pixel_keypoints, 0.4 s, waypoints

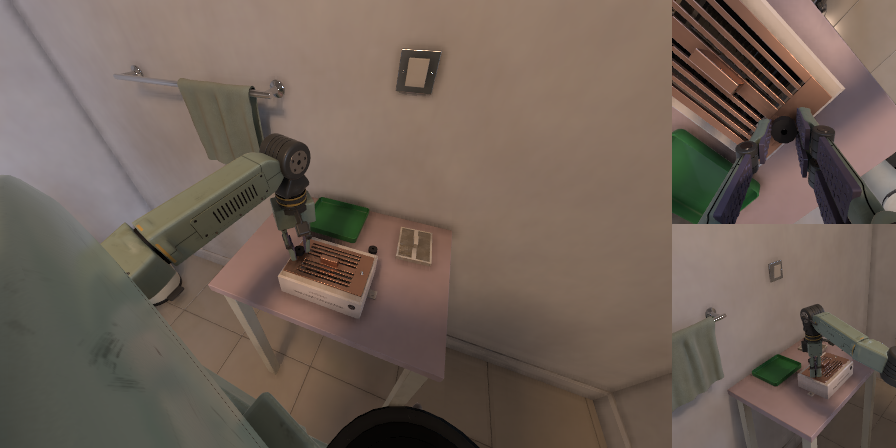R -92 58 605, 0 74 68, -93 25 -28, 26. Base. Camera 556, 0 -73 -68

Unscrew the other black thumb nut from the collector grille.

R456477499464525511459541487 B500500500
